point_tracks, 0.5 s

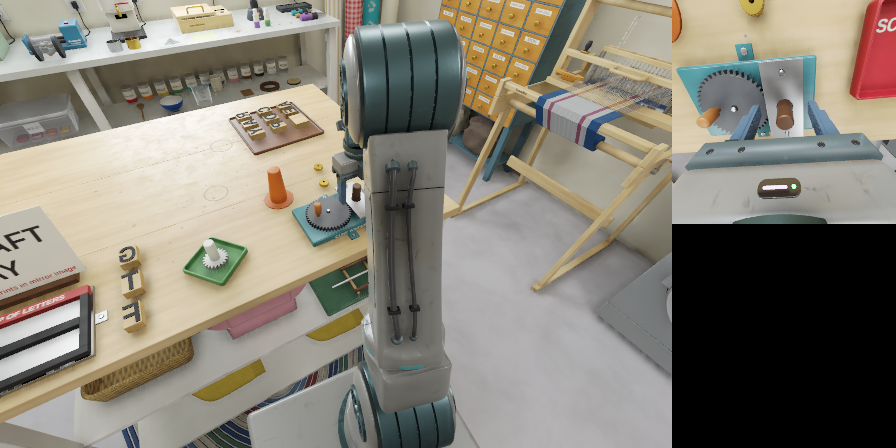R 50 -76 773, 1 68 73, 88 -36 33, 68. Base. Head -23 47. Camera 568, 0 -68 -73
0: (357.2, 151.8, 0.686)
1: (339.9, 198.4, 0.759)
2: (369.7, 187.0, 0.788)
base: (0.000, 0.000, 0.000)
head: (-0.394, 0.826)

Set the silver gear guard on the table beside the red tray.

0: (357.3, 155.2, 0.693)
1: (340.0, 201.0, 0.766)
2: (369.6, 189.6, 0.795)
head: (-0.393, 0.824)
